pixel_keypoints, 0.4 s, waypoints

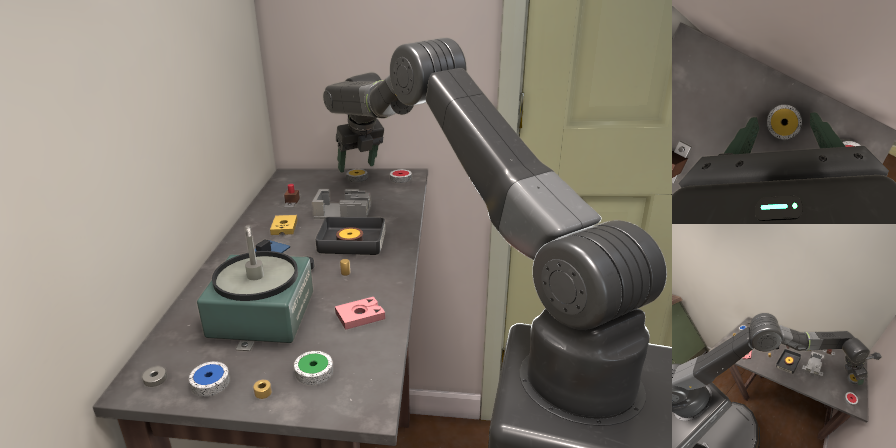R 54 -159 1462, -6 68 73, 93 -22 29, 74. Base. Camera 1447, -7 -90 -44

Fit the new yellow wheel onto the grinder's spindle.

R524368508505426508535417506 B500500500
